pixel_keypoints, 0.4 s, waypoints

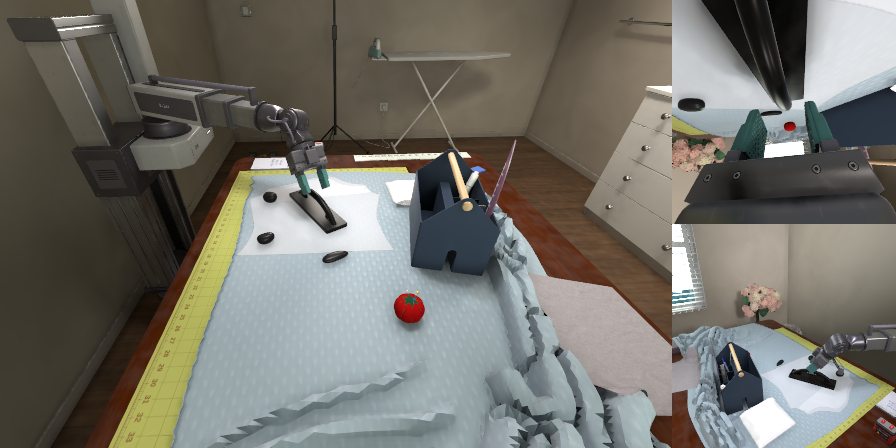R -57 -103 843, 31 95 9, 85 -32 43, 49. Base. Camera 1257, -1 -81 -59

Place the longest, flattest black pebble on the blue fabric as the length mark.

R464368484467437484489428485
